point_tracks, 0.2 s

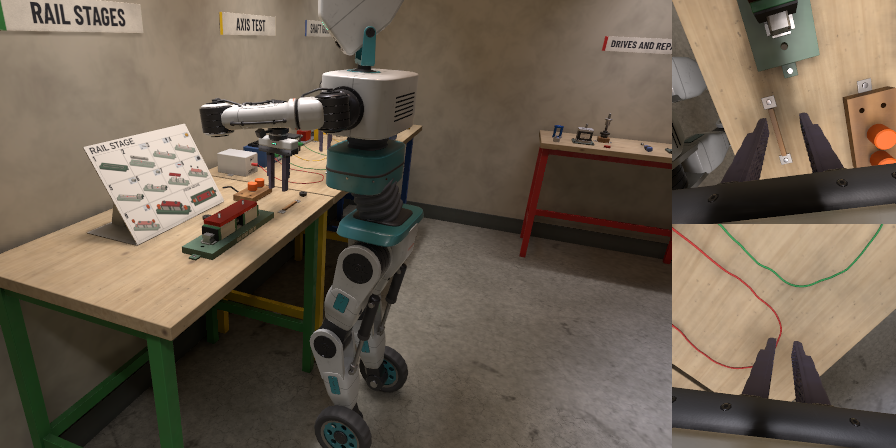R -48 -324 1994, -4 92 38, 97 -5 22, 22. L -198 -130 1604, -5 93 38, -89 -21 41, 44. Base. Camera 588, 5 -92 -38
0: (324.9, 119.1, 1.949)
1: (319.0, 147.4, 1.990)
2: (328.7, 147.3, 1.999)
10: (277.4, 150.9, 1.559)
11: (269.7, 183.5, 1.617)
12: (285.2, 186.8, 1.591)
base: (0.000, 0.000, 0.000)

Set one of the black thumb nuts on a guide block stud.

0: (325.0, 119.1, 1.949)
1: (319.1, 147.4, 1.990)
2: (328.8, 147.3, 1.999)
10: (285.4, 150.0, 1.604)
11: (277.9, 181.6, 1.664)
12: (292.8, 184.9, 1.637)
